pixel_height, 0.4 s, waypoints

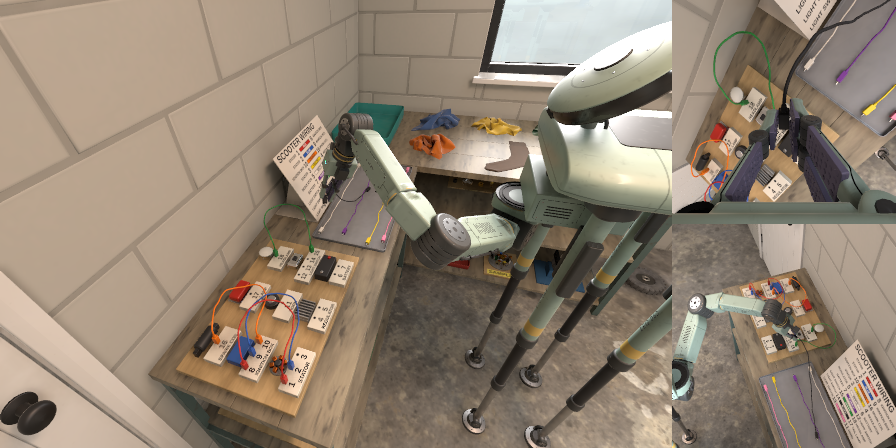R -58 564 822, -37 92 14, 91 33 26, 12. Base. Camera 812, -3 64 76, 100 5 0

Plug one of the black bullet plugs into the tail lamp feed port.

R293206255537469520495 B500500500
